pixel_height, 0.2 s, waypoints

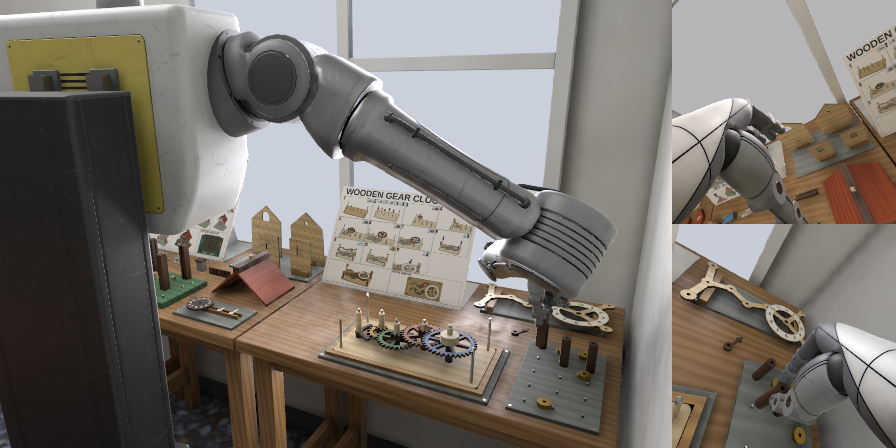R 421 508 979, 0 100 -1, 74 0 67, 3, tips 16 37 134, 17 64 135, 7 48 70, -11 45 62. L -284 237 1385, 0 100 0, -33 0 -94, 104, tips 9 10 133, 25 -112 135, 7 -113 135, -11 -113 131. Base. Camera 607, -1 29 96, 100 2 0

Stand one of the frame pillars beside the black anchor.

R542316100500500500497t501514495i502486495m500501497r500502499 L231160370500500500500 B500500500
